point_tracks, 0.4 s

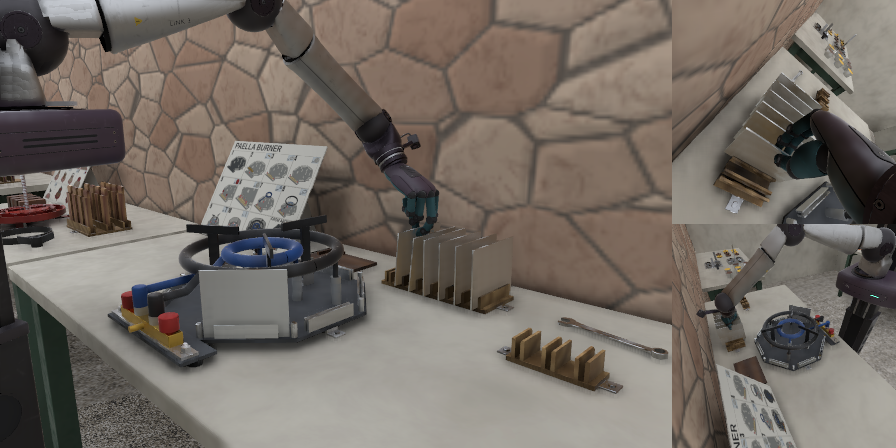R 169 12 1092, 2 98 22, 68 14 -72, 0, tips 15 41 124, 23 54 125, 5 54 125, -10 40 61, -21 40 55. Base. Camera 1189, -2 -98 -22
0: (419.4, 169.6, 1.066)
1: (414.6, 228.0, 1.099)
2: (422.5, 229.5, 1.085)
3: (0.015, 0.041, 0.124)
4: (0.023, 0.054, 0.125)
5: (0.005, 0.054, 0.125)
6: (-0.010, 0.040, 0.061)
7: (-0.021, 0.040, 0.055)
base: (0.000, 0.000, 0.000)

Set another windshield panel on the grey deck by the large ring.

0: (410.7, 142.8, 1.049)
1: (405.7, 203.1, 1.081)
2: (414.5, 204.0, 1.069)
3: (0.017, 0.058, 0.117)
4: (0.022, 0.045, 0.122)
5: (0.005, 0.046, 0.121)
6: (-0.010, 0.041, 0.057)
7: (-0.021, 0.041, 0.052)
